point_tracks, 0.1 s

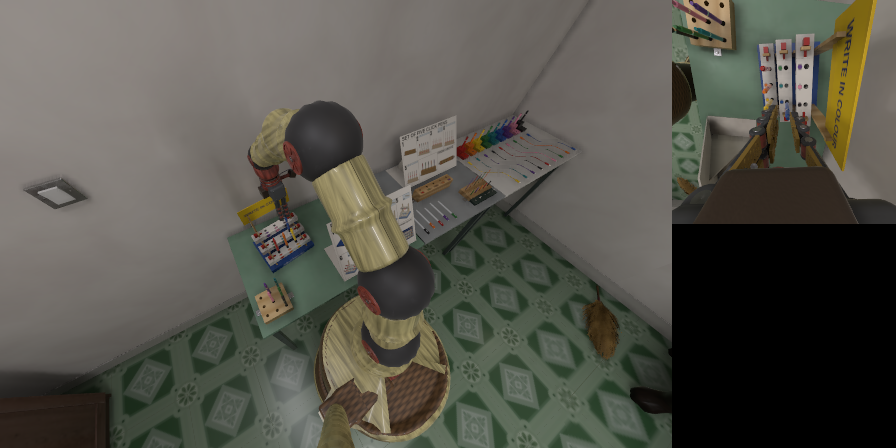R -217 -45 896, 1 57 82, -62 -64 45, 20. Camera 969, 0 -57 -82
0: (273.8, 191.0, 0.797)
1: (283.3, 214.7, 0.887)
2: (278.2, 208.6, 0.905)

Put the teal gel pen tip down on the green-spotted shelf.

0: (271.3, 200.9, 0.781)
1: (281.2, 224.1, 0.871)
2: (276.2, 217.6, 0.889)
